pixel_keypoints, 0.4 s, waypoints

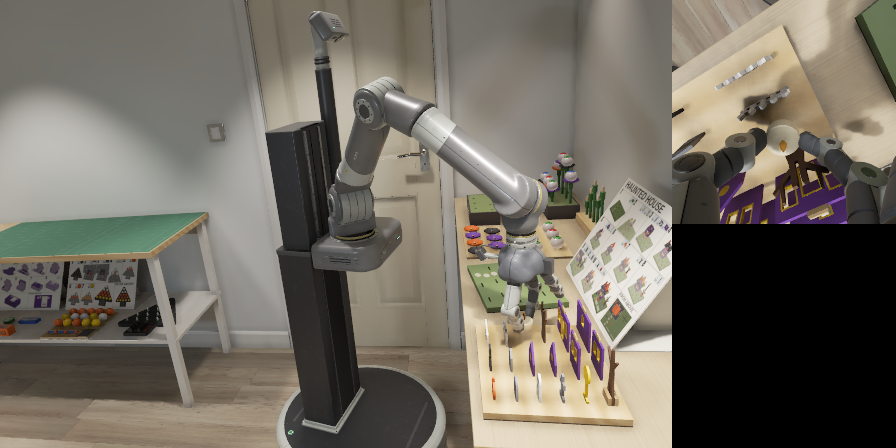R 414 204 1088, 16 93 34, 68 -35 64, 31, tips 0 -30 175, 30 118 163, 0 25 178, -30 119 162. Base. Camera 649, -12 -94 -31

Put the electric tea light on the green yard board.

R682531564677604572692599548t500509497i500491507m500486495r500491507 B500500500
